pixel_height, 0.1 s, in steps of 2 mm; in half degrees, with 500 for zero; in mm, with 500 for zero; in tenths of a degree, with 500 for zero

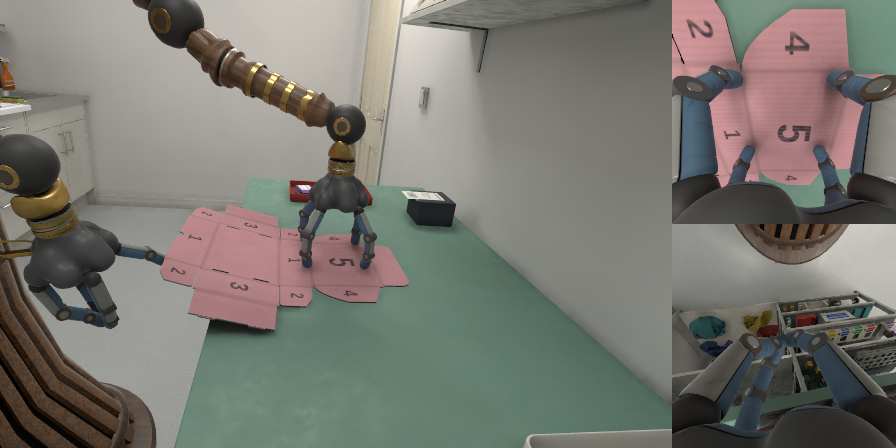R -360 431 590, 17 96 20, 63 -26 73, 127, tips 0 -8 178, 13 0 180, 0 139 161, -14 0 180. L 30 385 847, 0 100 0, 62 0 79, 157, tips 0 88 179, 87 1 179, -1 -88 179, -88 0 179. Base. Camera 1266, 3 36 93, 100 -9 0

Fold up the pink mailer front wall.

R108290442497500503501t500500500i494500497m500501499r506500497 L331252435500501498499i493501502m500500501r503500501 B500500500
